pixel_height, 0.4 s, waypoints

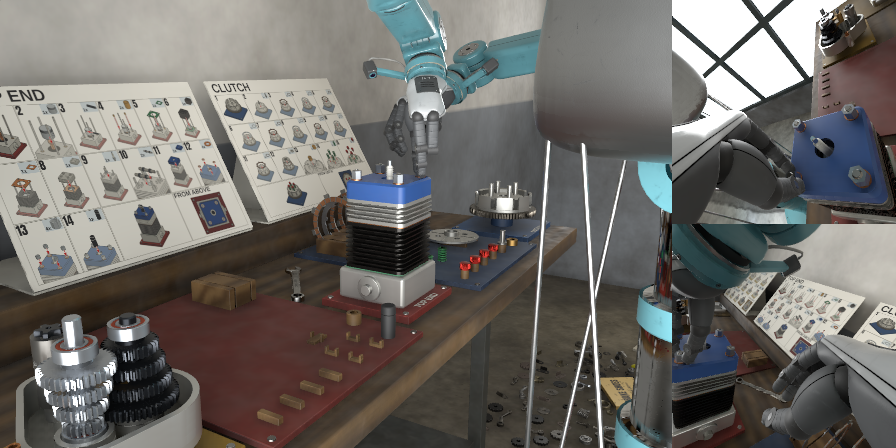R 133 129 1098, -14 86 -49, -98 -19 -5, 21, tips 15 29 125, 21 65 125, 4 65 125. L 127 139 943, 0 100 0, -3 0 100, 1, tips 17 -35 124, 17 -58 126, 7 -45 63. Base. Camera 340, 0 23 97, 100 1 0

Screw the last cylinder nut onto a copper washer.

R412147211500500500499t501501500i500500500m500500500 L419165201501456500503t499503500i499498501m500500500 B500500500
